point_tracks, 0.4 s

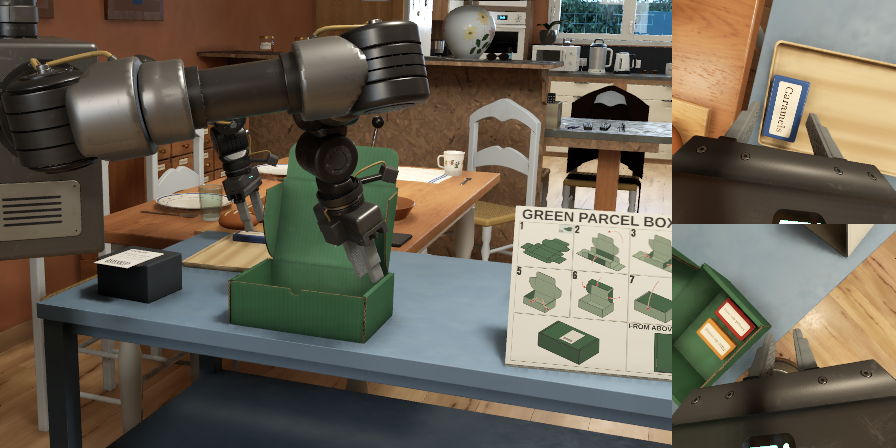R 50 73 1393, 31 83 46, 62 19 -76, 26. L -194 -7 2126, 26 93 27, -28 34 -90, 65. Base. Camera 1314, 2 -98 -22
0: (343.7, 204.7, 1.338)
1: (357.6, 266.2, 1.411)
2: (376.6, 272.9, 1.376)
10: (239.0, 172.5, 2.095)
11: (247.1, 226.1, 2.088)
12: (259.9, 214.2, 2.165)
base: (0.000, 0.000, 0.000)

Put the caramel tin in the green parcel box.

0: (344.1, 204.9, 1.339)
1: (357.9, 266.4, 1.411)
2: (377.0, 273.1, 1.376)
10: (239.7, 183.3, 2.100)
11: (247.7, 236.7, 2.094)
12: (260.5, 224.5, 2.170)
